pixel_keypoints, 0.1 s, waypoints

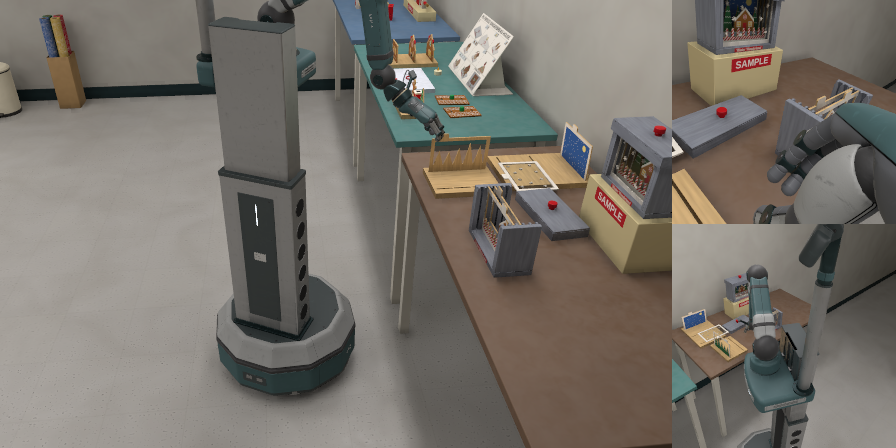R 305 -278 1813, 47 60 65, 51 42 -75, 21, tips 15 29 124, 21 65 126, 4 64 125. Base. Camera 974, 0 -84 -54

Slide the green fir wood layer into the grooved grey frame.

R576326509589360510598369506t500499500i499500499m499499499 B500500500
